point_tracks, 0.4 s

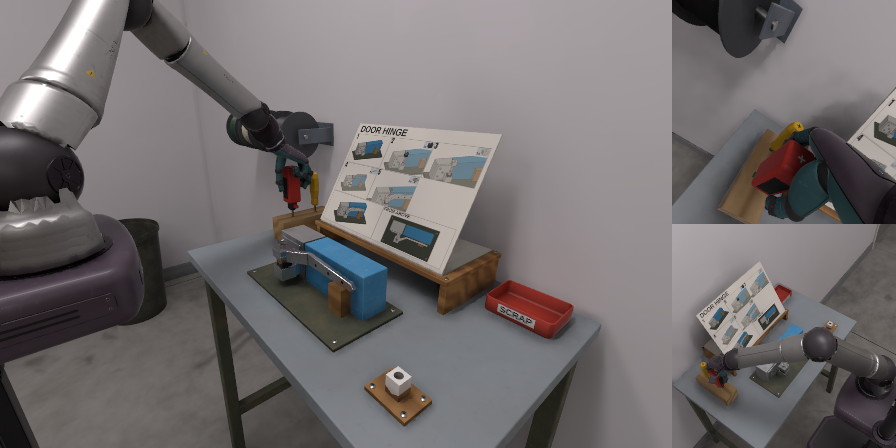R -130 -116 1009, -3 92 39, 80 -21 56, 59, tips 15 10 124, 24 84 126, 6 84 126, -10 41 64, -22 40 57. Base. Camera 416, -1 -94 -35
0: (290.6, 144.0, 0.962)
1: (279.8, 186.4, 0.987)
2: (302.8, 182.5, 1.031)
3: (0.015, 0.010, 0.124)
4: (0.024, 0.084, 0.126)
5: (0.006, 0.084, 0.126)
6: (-0.010, 0.041, 0.064)
7: (-0.022, 0.040, 0.057)
base: (0.000, 0.000, 0.000)

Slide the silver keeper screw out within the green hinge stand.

0: (289.3, 121.3, 0.939)
1: (278.3, 165.4, 0.964)
2: (302.0, 162.3, 1.008)
3: (0.015, 0.010, 0.125)
6: (-0.010, 0.041, 0.066)
7: (-0.021, 0.040, 0.059)
